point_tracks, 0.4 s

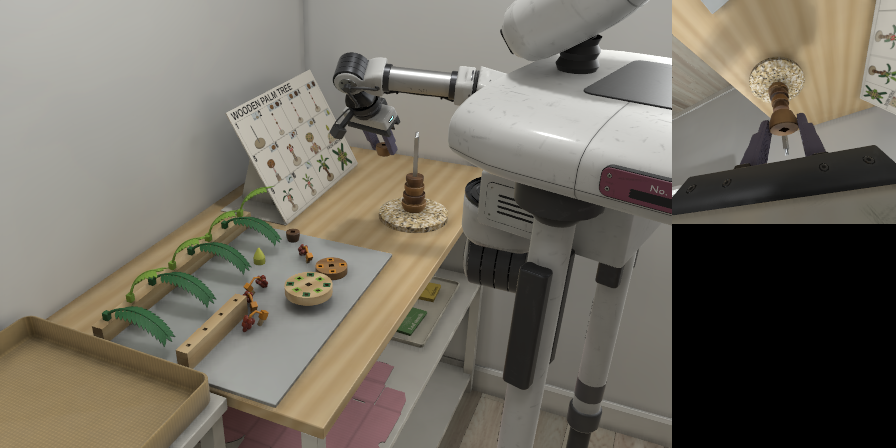R 107 -174 1539, 34 56 75, -77 -29 57, 36. Base. Camera 774, -1 -89 -46
0: (366.5, 108.3, 1.448)
1: (393.3, 148.1, 1.523)
2: (372.9, 142.3, 1.555)
base: (0.000, 0.000, 0.000)

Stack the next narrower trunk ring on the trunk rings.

0: (390.6, 78.5, 1.488)
1: (413.5, 118.6, 1.562)
2: (407.5, 116.2, 1.577)
